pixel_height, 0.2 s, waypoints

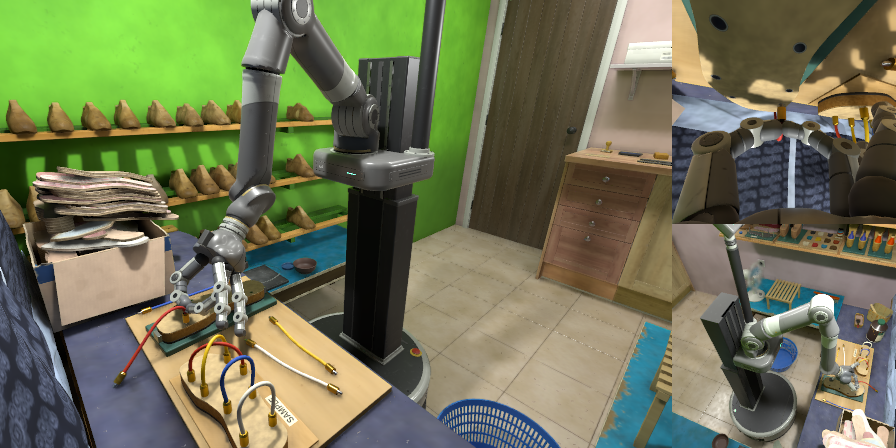R -285 414 586, -36 67 -65, 88 0 -48, 0, tips 0 -14 159, 30 115 164, 0 6 161, -30 115 165. Base. Camera 498, 1 36 93, 100 -3 0

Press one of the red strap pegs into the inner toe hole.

R187313074500500500501t500505497i500500500m500492495r500500500 B500500500
